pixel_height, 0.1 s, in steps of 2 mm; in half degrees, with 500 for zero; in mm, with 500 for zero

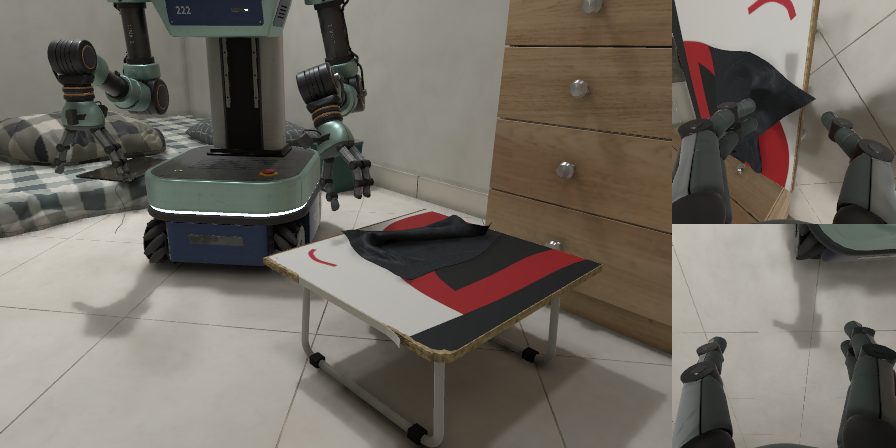R -543 262 1091, 0 100 0, 99 0 -11, 126, tips 0 -75 146, 12 74 147, -12 74 147. L 27 279 945, 27 87 -42, -56 49 66, 73, tips 0 51 146, 12 -39 147, -12 -38 147. Camera 559, 0 34 94, 100 0 0

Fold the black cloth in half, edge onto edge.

R090167149500500500500 L342193142497515492483t500490500i500511500m500506500
